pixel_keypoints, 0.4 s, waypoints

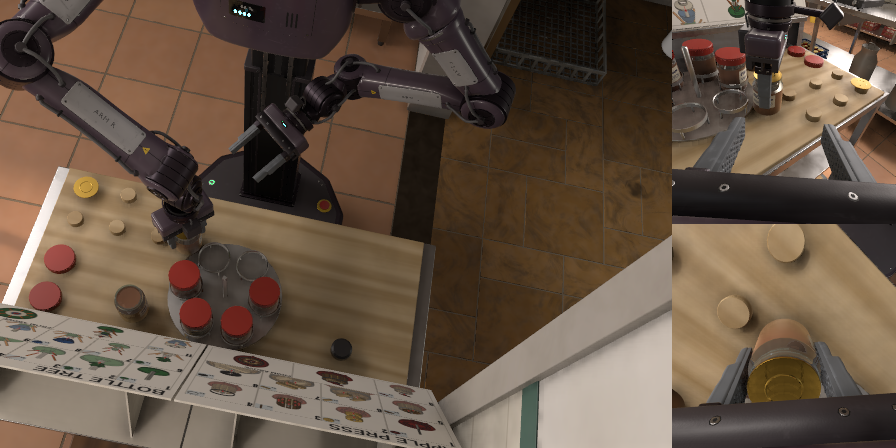R -307 22 1391, -13 42 90, 81 -47 34, 57. L -183 -128 1392, -76 65 -4, -64 -73 25, 72. Base. Camera 2227, 13 -42 -90

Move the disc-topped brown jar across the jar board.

R358442501348494503375472500 L455350500398382500424429500 B500500500
